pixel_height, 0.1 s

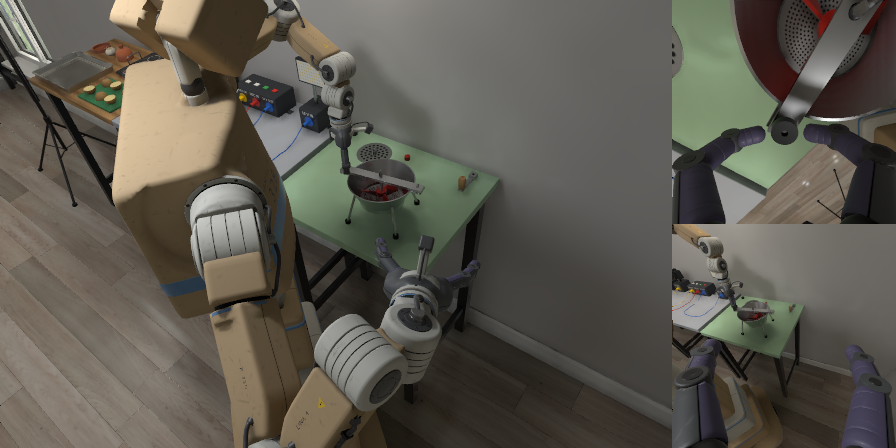R 81 581 501, 23 41 89, 95 12 -30, 126, tips 0 -74 146, 0 74 147. L -63 896 1143, 1 100 0, 4 0 -100, 35, tips 0 26 130, 0 -25 131. Base. Camera 1046, -7 70 71, 99 10 0

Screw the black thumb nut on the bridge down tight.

R426255465 L345165151500443500499t500499500i500501500 B500500500
